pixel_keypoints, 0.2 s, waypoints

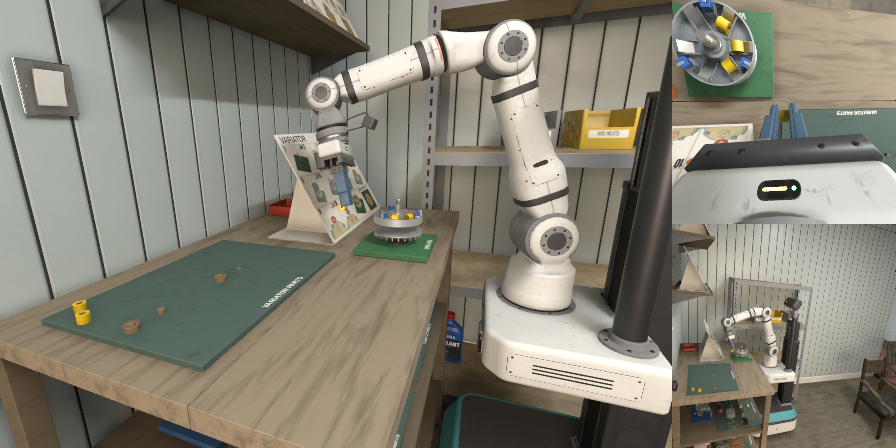R 23 -51 762, 21 98 3, -28 9 -96, 14. Base. Camera 1117, -2 -97 -26

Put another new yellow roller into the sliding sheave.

R514376553532450531526451545 B500500500
